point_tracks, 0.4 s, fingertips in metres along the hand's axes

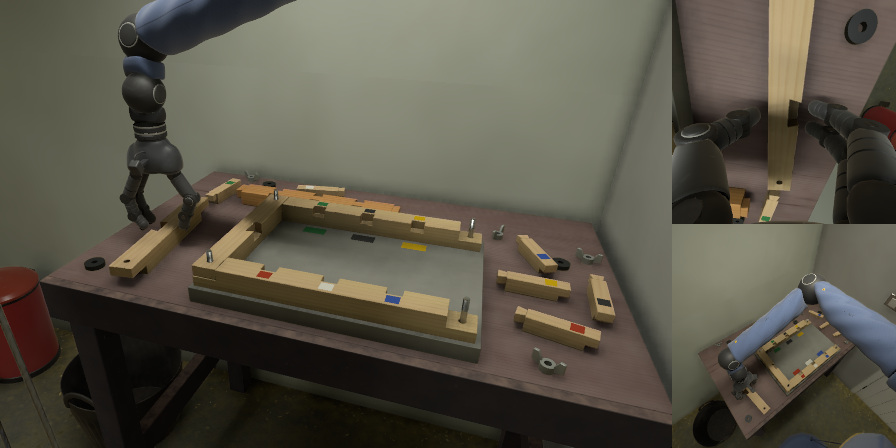R -365 -10 984, -2 90 44, -98 -10 15, 61, tips 0 -43 176, 15 41 178, -15 41 178. Base. Camera 499, 3 -89 -45
0: (155.0, 164.4, 0.931)
1: (181.5, 219.9, 0.978)
2: (145.8, 216.3, 0.990)
3 thumb: (0.000, -0.043, 0.176)
4 index: (0.015, 0.041, 0.178)
5 middle: (-0.015, 0.041, 0.178)
base: (0.000, 0.000, 0.000)

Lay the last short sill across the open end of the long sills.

0: (157.6, 180.3, 0.945)
1: (178.5, 233.8, 0.995)
2: (152.7, 230.9, 1.003)
3 thumb: (0.000, -0.031, 0.177)
4 index: (0.015, 0.029, 0.178)
5 middle: (-0.015, 0.029, 0.178)
